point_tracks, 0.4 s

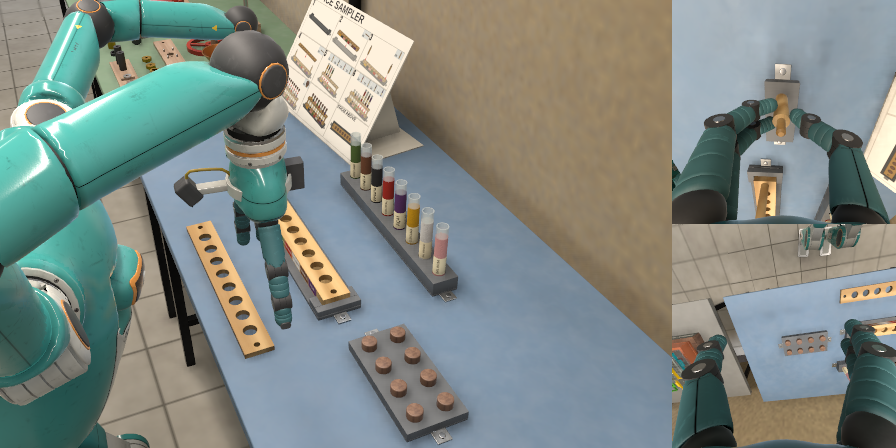R -76 50 809, 1 81 58, -30 -55 78, 126, tips 0 -75 146, 12 74 147, -12 74 147. L -195 -223 1657, 1 82 57, 92 -23 32, 13, tips 0 15 145, 12 -15 146, -12 -15 146. Base. Camera 856, -1 -81 -58
0: (257.5, 176.1, 0.739)
1: (281.9, 311.7, 0.752)
2: (251.6, 231.2, 0.866)
3: (0.000, -0.075, 0.146)
4: (0.012, 0.074, 0.147)
5: (-0.012, 0.074, 0.147)
10: (244.1, 74.1, 1.589)
11: (255.4, 122.5, 1.663)
12: (241.4, 125.4, 1.652)
13: (0.000, 0.015, 0.145)
14: (0.012, -0.015, 0.146)
15: (-0.012, -0.015, 0.146)
base: (0.000, 0.000, 0.000)

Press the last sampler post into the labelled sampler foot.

10: (243.9, 68.7, 1.580)
11: (252.6, 118.1, 1.652)
12: (244.0, 119.8, 1.646)
13: (0.000, 0.009, 0.144)
14: (0.012, -0.012, 0.145)
15: (-0.012, -0.010, 0.146)
